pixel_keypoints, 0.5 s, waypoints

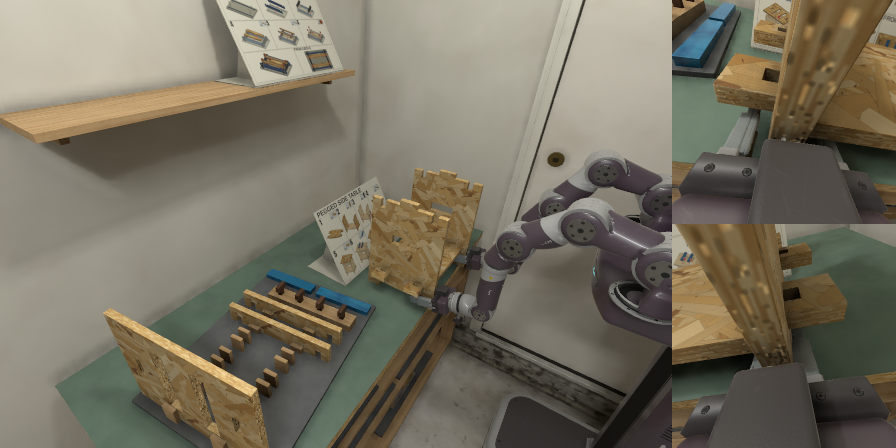R 477 128 1412, -76 -8 64, 61 -41 67, 22. L 289 246 1215, -76 -8 65, 61 -42 67, 55. Base. Camera 1678, 0 -85 -52

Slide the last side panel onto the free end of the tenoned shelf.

R644550500613548503615542497 L613614499583598489578606511 B500500500
